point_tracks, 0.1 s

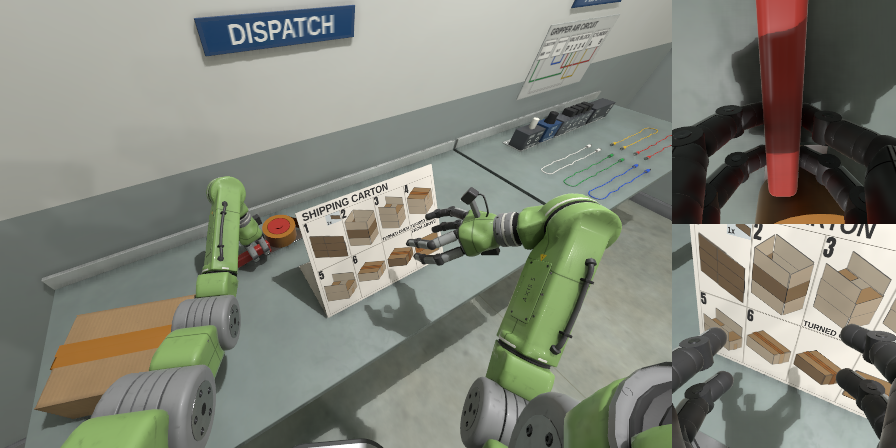R 199 26 592, -63 10 77, 59 -58 56, 81, tips 19 -48 147, 18 49 147, -18 48 146, -18 -49 146. L -248 86 843, 8 64 76, -63 -56 54, 15, tips 18 14 145, 18 -17 146, -18 -16 146, -18 15 146. Base. Camera 691, 0 -70 -72
0: (481.6, 230.6, 0.499)
1: (414.9, 249.0, 0.563)
2: (433.3, 221.6, 0.620)
3: (0.019, -0.048, 0.147)
4: (0.018, 0.049, 0.147)
5: (-0.018, 0.048, 0.146)
6: (-0.018, -0.049, 0.146)
10: (243.6, 226.2, 0.751)
11: (254.1, 246.7, 0.853)
12: (259.3, 253.6, 0.833)
13: (0.018, 0.014, 0.145)
14: (0.018, -0.017, 0.146)
15: (-0.018, -0.016, 0.146)
16: (-0.018, 0.015, 0.146)
base: (0.000, 0.000, 0.000)

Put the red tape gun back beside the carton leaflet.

0: (481.7, 230.5, 0.499)
1: (415.0, 249.0, 0.563)
2: (433.4, 221.7, 0.619)
3: (0.019, -0.049, 0.147)
4: (0.018, 0.048, 0.147)
10: (243.7, 226.3, 0.752)
11: (255.3, 248.3, 0.849)
12: (258.3, 252.2, 0.838)
13: (0.018, 0.001, 0.140)
14: (0.018, -0.001, 0.140)
15: (-0.018, 0.001, 0.138)
16: (-0.018, -0.003, 0.138)
